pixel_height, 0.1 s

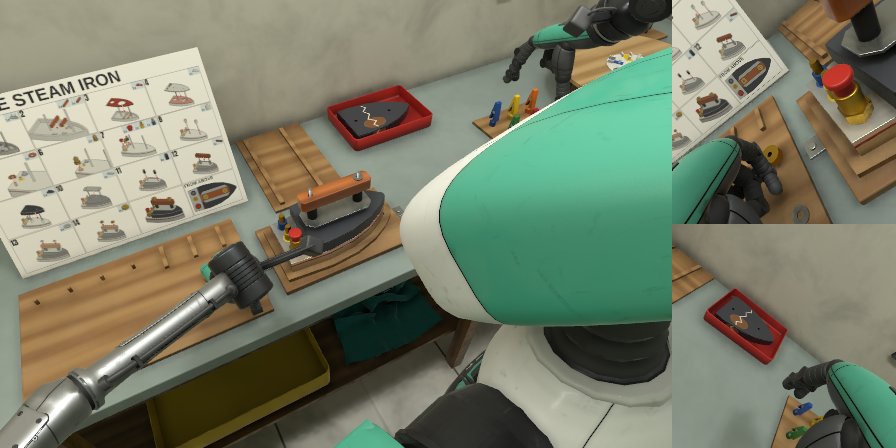R 322 413 652, 0 100 1, -45 -1 89, 96, tips 15 -12 123, 24 106 124, 6 106 125, -10 40 66, -21 40 59. L -156 630 410, 0 100 1, 47 0 -88, 16, tips 17 -25 106, 17 -69 108, 6 -43 74, -10 -40 66, -21 -39 60. Base. Camera 655, -1 75 67, 100 2 0

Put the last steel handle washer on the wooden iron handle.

R536091242t501499500m500500500r500500500l500500500 L249293023500500500499t500500500i500500500m500500500r500500500l500500500 B500500500
